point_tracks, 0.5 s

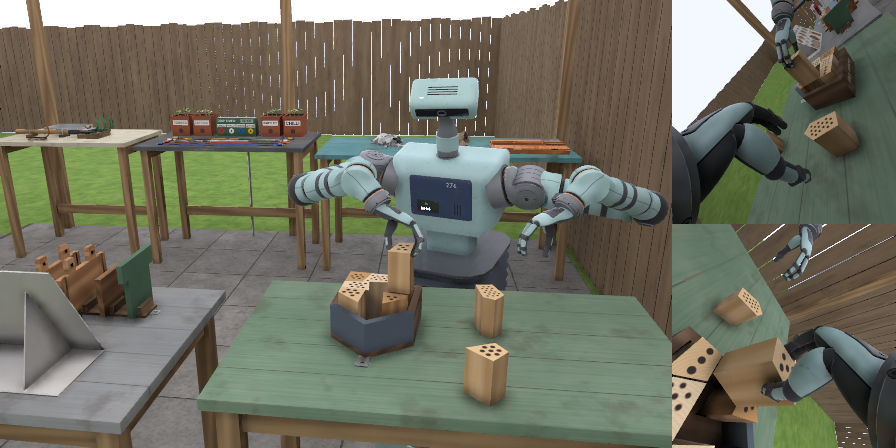R 154 65 1337, 3 100 -3, 92 -4 -39, 38, tips 13 13 104, 18 63 105, 3 66 105. L 458 63 1353, -22 96 18, 87 11 48, 63, tips 12 -2 105, 18 -77 105, 3 -77 105. Base. Camera 1491, -2 -95 -30
0: (400.3, 199.1, 1.341)
1: (390.1, 251.8, 1.348)
2: (414.7, 251.2, 1.326)
3: (0.013, 0.013, 0.104)
4: (0.018, 0.063, 0.105)
5: (0.003, 0.066, 0.105)
10: (547.9, 200.1, 1.331)
11: (545.7, 251.7, 1.373)
12: (520.2, 248.7, 1.333)
13: (0.012, -0.002, 0.105)
14: (0.018, -0.077, 0.105)
15: (0.003, -0.077, 0.105)
base: (0.000, 0.000, 0.000)

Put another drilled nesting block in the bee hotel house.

0: (398.8, 219.0, 1.356)
1: (391.7, 271.0, 1.361)
2: (409.8, 270.7, 1.344)
3: (0.014, 0.028, 0.102)
4: (0.018, 0.053, 0.103)
5: (0.003, 0.060, 0.104)
10: (547.8, 200.0, 1.331)
11: (545.7, 251.6, 1.373)
12: (520.1, 248.6, 1.333)
14: (0.018, -0.078, 0.105)
